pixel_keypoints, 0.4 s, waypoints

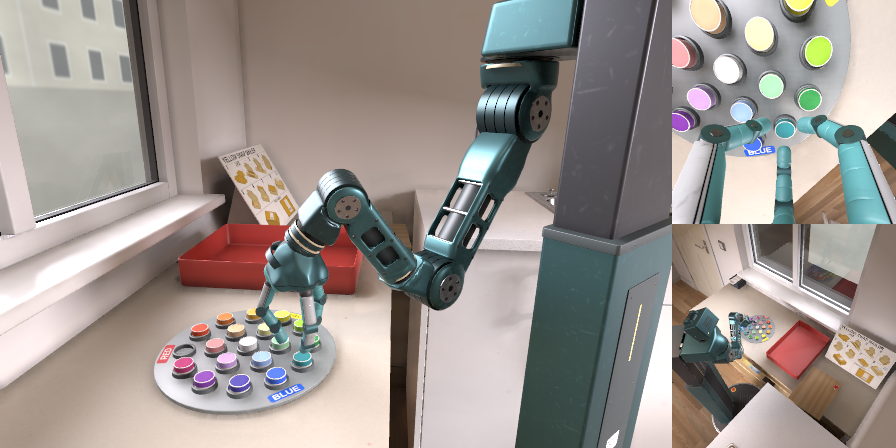R -61 181 686, 0 96 27, 100 2 -9, 36, tips 0 -26 152, 23 13 152, -23 13 152. Base. Camera 1239, -1 -96 -27

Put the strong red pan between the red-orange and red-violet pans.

R428476663418565664444571648t500501500i500500500m500500500 B500500500
